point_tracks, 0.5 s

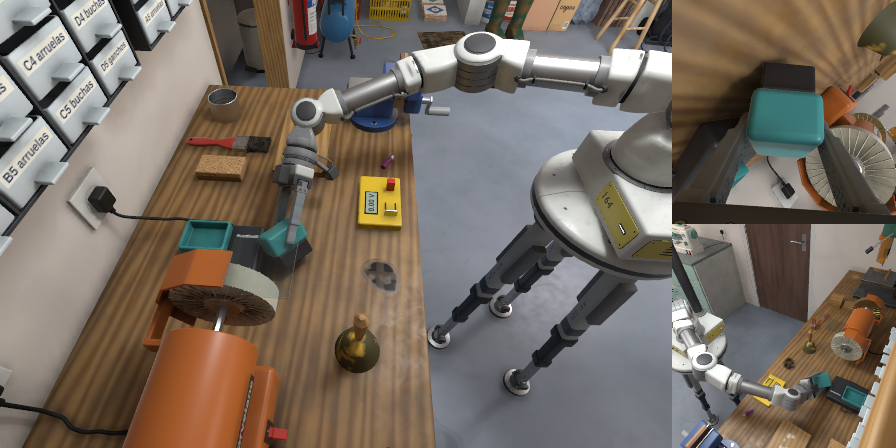R -104 24 693, -20 98 -6, 51 5 -86, 60. Camera 627, 0 -60 -80
0: (294.7, 176.0, 0.700)
1: (275.0, 233.6, 0.727)
2: (290.3, 237.0, 0.658)

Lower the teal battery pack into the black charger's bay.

0: (295.5, 150.4, 0.632)
1: (268.9, 210.2, 0.667)
2: (280.3, 217.1, 0.612)
